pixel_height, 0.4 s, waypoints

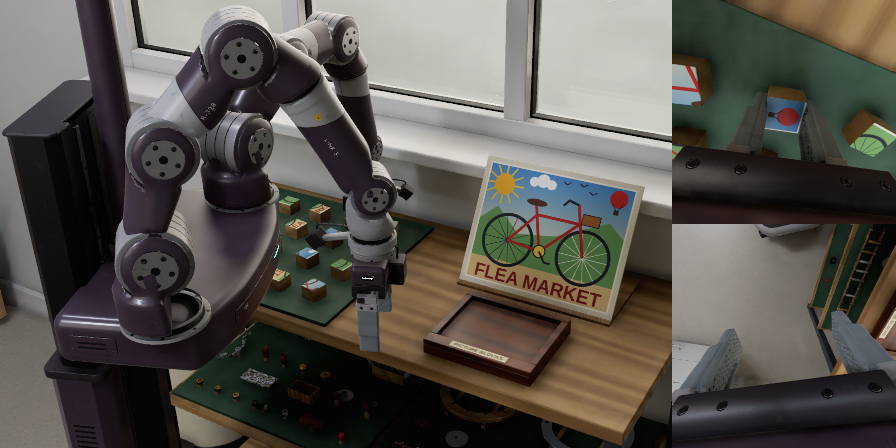R 12 834 1224, 0 100 0, 21 0 98, 94. L 6 1050 1843, -1 100 -1, -41 -1 -91, 35. Base. Camera 1085, -3 48 88, 100 6 0

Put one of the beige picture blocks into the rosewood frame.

R375322251500500500500 L366236052500503500492
